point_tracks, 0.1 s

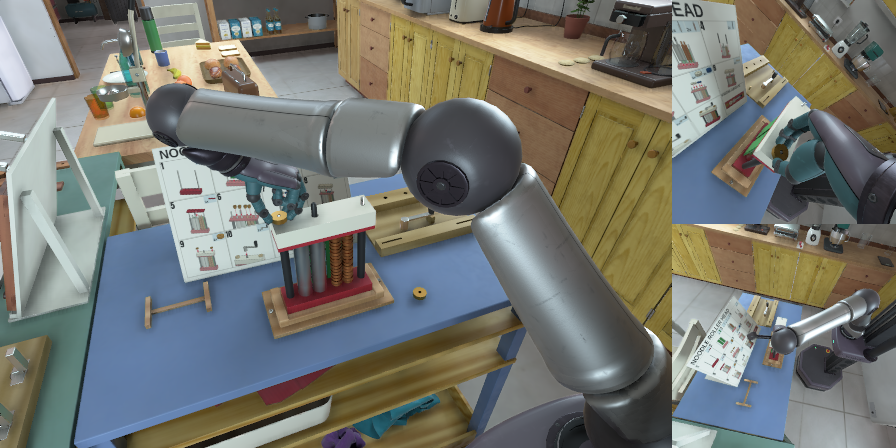R -98 -18 678, 3 78 62, 88 -31 35, 20, tips 15 29 124, 24 63 125, 7 65 125, -10 43 56, -22 42 51. Base. Camera 645, -3 -79 -61
0: (268.2, 149.6, 0.603)
1: (266.3, 216.2, 0.671)
2: (288.2, 209.2, 0.685)
3: (0.015, 0.029, 0.124)
4: (0.024, 0.063, 0.125)
5: (0.007, 0.065, 0.125)
6: (-0.010, 0.043, 0.056)
7: (-0.022, 0.042, 0.051)
base: (0.000, 0.000, 0.000)

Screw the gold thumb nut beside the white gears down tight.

0: (268.6, 149.6, 0.605)
1: (271.1, 215.3, 0.674)
2: (284.6, 210.7, 0.683)
3: (0.016, 0.045, 0.120)
4: (0.023, 0.059, 0.124)
5: (0.006, 0.057, 0.122)
6: (-0.011, 0.042, 0.056)
7: (-0.022, 0.042, 0.050)
